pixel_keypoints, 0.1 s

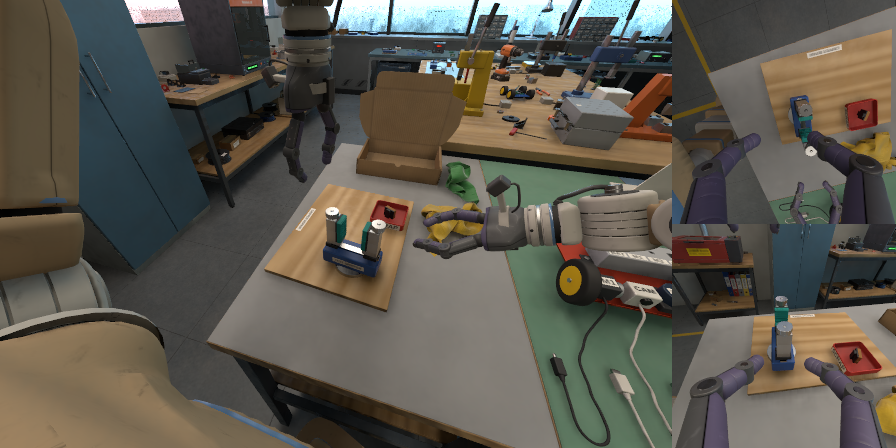R 169 16 457, -75 8 65, 50 -57 65, 46, tips 0 -31 146, 0 31 146. L -36 -101 421, 0 75 66, 53 -56 63, 54, tips 0 35 146, 0 -35 147. Base. Head 34 41. Camera 500, 0 -75 -66

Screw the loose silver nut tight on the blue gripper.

R667503498585529493595494502t500500500i500501500 L473294501491397504464425496t500500500i500500500 B500500500
